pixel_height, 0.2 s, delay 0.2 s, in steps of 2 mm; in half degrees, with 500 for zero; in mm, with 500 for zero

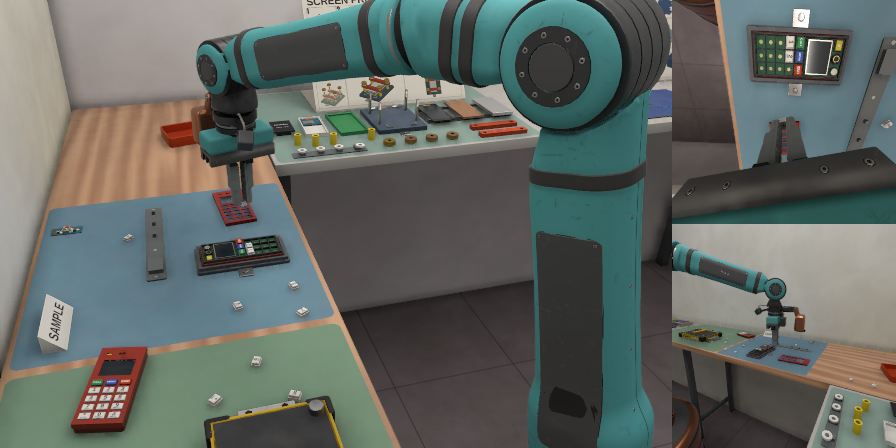R -160 483 949, 0 100 0, -86 0 -52, 8. Camera 1372, 0 49 87, 100 0 0

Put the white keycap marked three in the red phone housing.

R246225433500529500499
